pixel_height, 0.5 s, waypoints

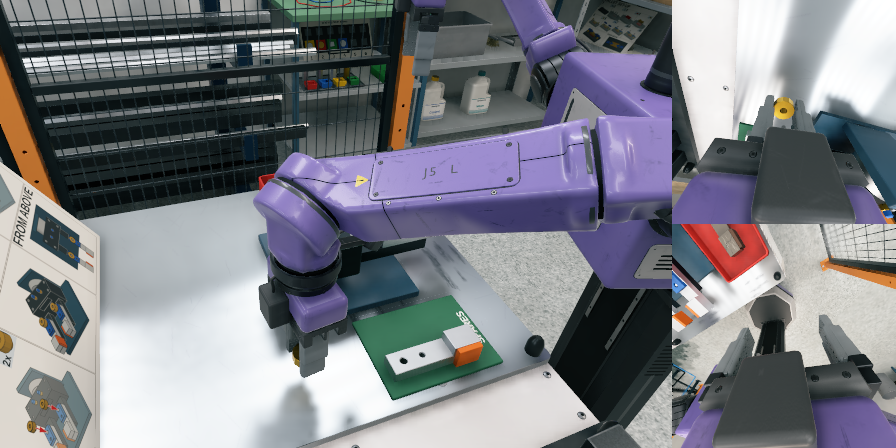R 153 268 839, 0 100 0, -4 0 100, 94. L -15 452 344, 0 100 0, -47 0 88, 28. Base. Camera 502, 3 61 79, 100 -5 0

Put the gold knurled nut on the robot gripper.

R415057235 L334256156501440500490 B500500500
